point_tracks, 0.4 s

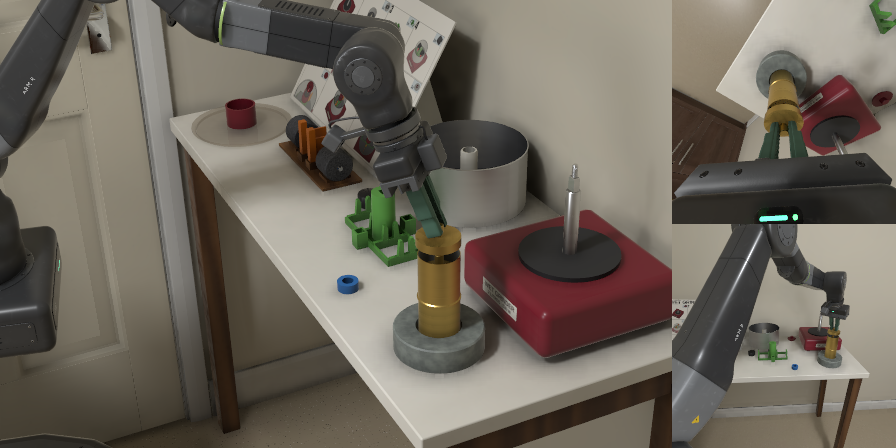R 126 -1 1433, 39 85 36, 31 -49 82, 13. Base. Camera 1683, -5 -87 -49
0: (399.0, 140.5, 1.390)
1: (430.4, 228.7, 1.420)
2: (436.4, 216.3, 1.447)
base: (0.000, 0.000, 0.000)

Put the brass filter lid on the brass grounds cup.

0: (399.4, 142.6, 1.391)
1: (432.0, 228.3, 1.426)
2: (435.7, 220.6, 1.443)
